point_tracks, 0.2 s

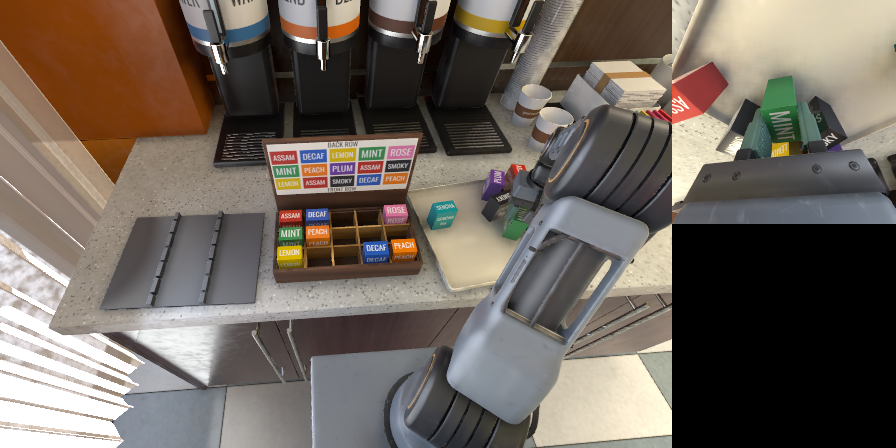R 425 -21 737, 0 60 80, -93 -29 22, 32. Base. Head -4 53. Camera 645, 0 -60 -80
0: (547.5, 176.2, 0.642)
1: (532.1, 217.1, 0.732)
2: (508.0, 210.6, 0.743)
base: (0.000, 0.000, 0.000)
head: (-0.071, 0.925)

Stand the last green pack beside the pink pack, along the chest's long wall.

0: (556.4, 163.9, 0.615)
1: (538.8, 207.7, 0.705)
2: (514.7, 201.4, 0.716)
